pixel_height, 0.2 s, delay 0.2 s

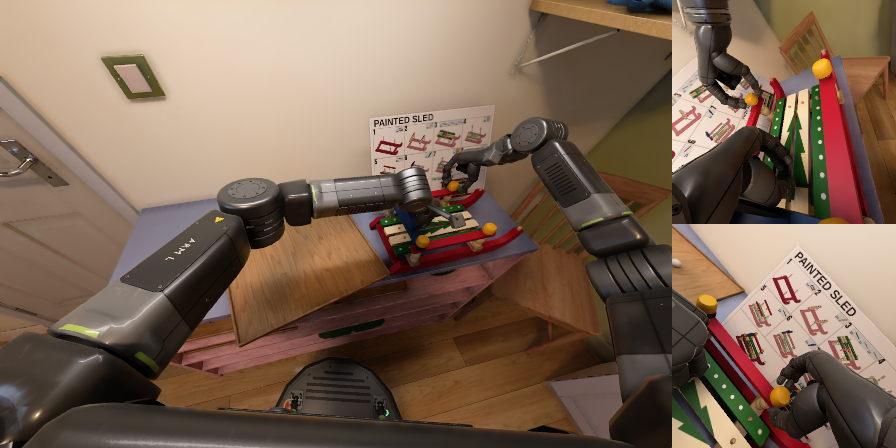R 352 442 513, 0 100 -1, -51 1 86, 32, tips 15 23 124, 24 70 125, 6 70 126, -10 40 63, -21 39 57. L 235 502 399, -1 100 0, -72 -1 -69, 14, tips 14 -33 124, 24 -62 125, 6 -62 125, -10 -40 66, -21 -39 60. Base. Head 3 49. Camera 581, 0 77 63, 100 0 0

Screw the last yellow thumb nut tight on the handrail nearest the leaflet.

R453183138501448501500t499500500i500500500m500500500r500500503l500500502 L415230061500500500511t503510502i500500500m500500500r500500499l500500499 B500500500
